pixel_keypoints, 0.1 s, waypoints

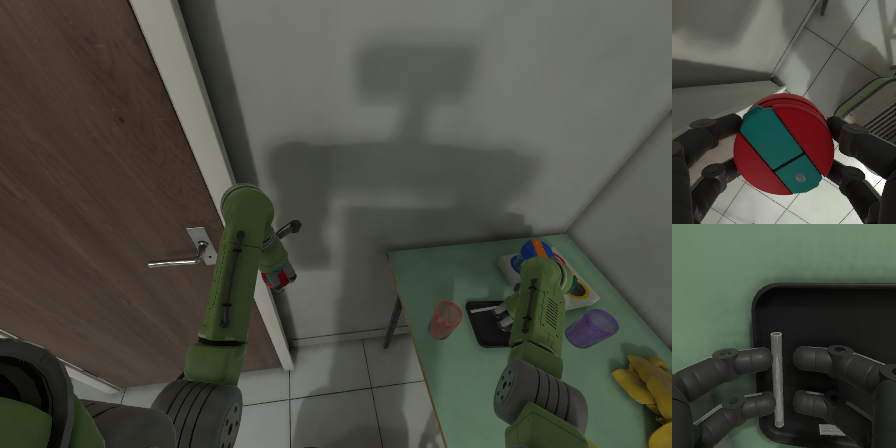R 513 285 830, 17 67 72, -98 15 9, 13, tips 18 -15 130, 18 14 130, -18 14 131, -18 -14 130. L -145 114 697, 2 55 83, 61 65 -45, 62, tips 19 38 146, 18 -40 146, -18 -37 146, -18 37 146. Base. Camera 807, 0 -68 -73

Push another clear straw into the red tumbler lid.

R689618501680646502671648501t500500500i500500500m500500500r500500500 L428533500446583505432554496t499463487i503555474m503551477r502449478 B500500500
